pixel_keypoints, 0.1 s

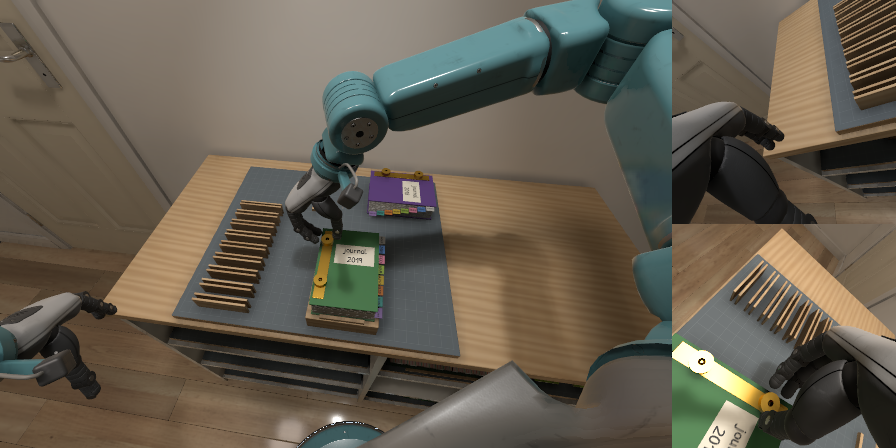R -19 17 473, 31 66 68, -92 2 40, 24, tips 15 27 125, 24 66 126, 6 67 125. L -338 174 383, 3 69 72, 39 65 -65, 96, tips 15 12 123, 21 -106 124, 4 -106 125. Base. Head -23 50. Camera 508, 0 -64 -77

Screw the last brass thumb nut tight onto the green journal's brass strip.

R458448470499507512478519486t500500500i500500500m500500500 L192620500 B500500500 E500500
